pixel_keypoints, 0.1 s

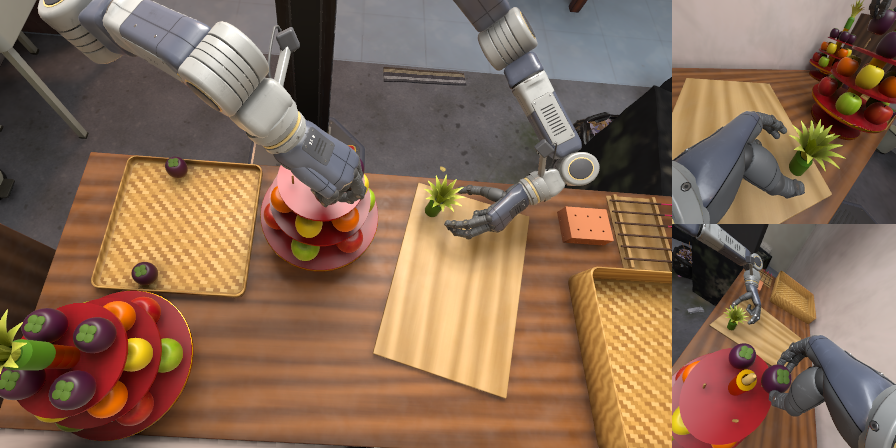R -12 -58 565, -6 37 93, 95 30 -6, 37, tips 16 20 124, 24 73 125, 6 71 125, -10 43 55, -22 42 51. L 271 -36 827, -76 -7 64, 38 -85 36, 78, tips 15 0 125, 24 -93 125, 6 -93 126, -10 -40 66, -21 -39 60. Base. Camera 809, 6 -37 -93

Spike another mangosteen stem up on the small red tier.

R495376502478437501504448503t502518496i498488497m500493498r500500500l501499501 L677478500625446501614505499t500500500i500500500m500500500r500500499l499500499 B500500500
